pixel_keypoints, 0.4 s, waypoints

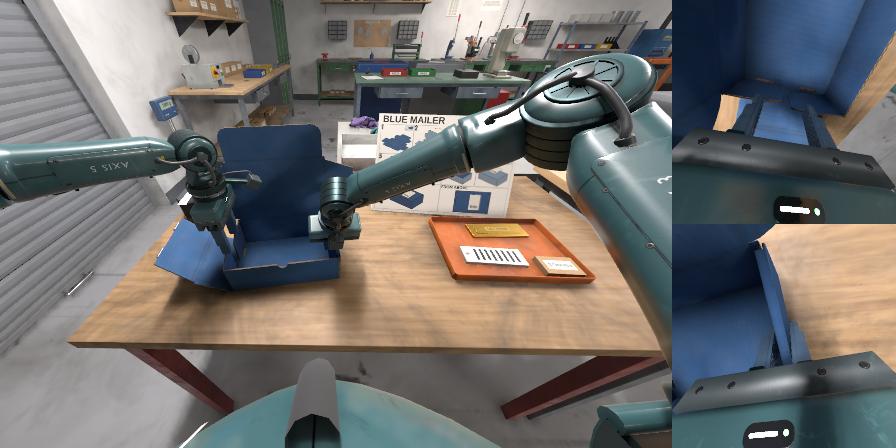R -10 53 580, -6 47 88, 99 -7 10, 17. L -246 34 519, 0 76 64, 12 64 -76, 55. Base. Head -4 40. Camera 447, 0 -77 -64

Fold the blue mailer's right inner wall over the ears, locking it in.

R498496502491529504501528501 L376464515390547506398510516 B500500500
